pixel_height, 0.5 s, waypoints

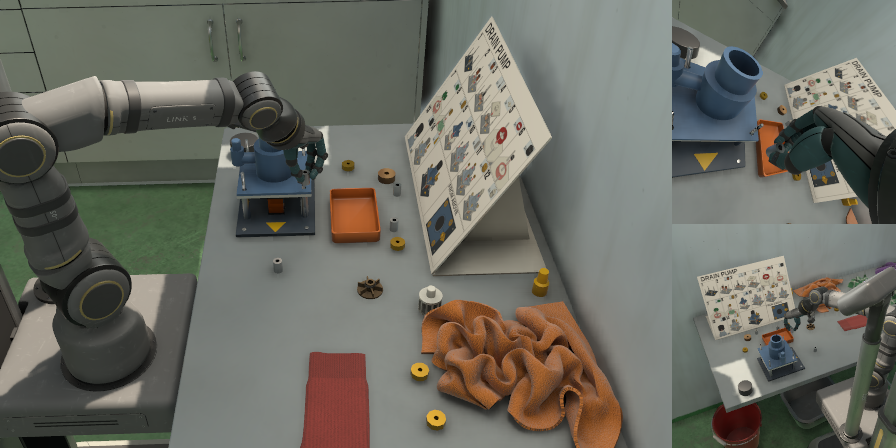R -59 677 958, 0 100 0, 64 0 76, 9, tips 12 29 104, 17 52 105, 3 48 105. Base. Camera 809, -1 63 77, 100 1 0

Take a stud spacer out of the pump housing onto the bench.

R310232072500545500491t501503499i500495499m500500500 B500500500
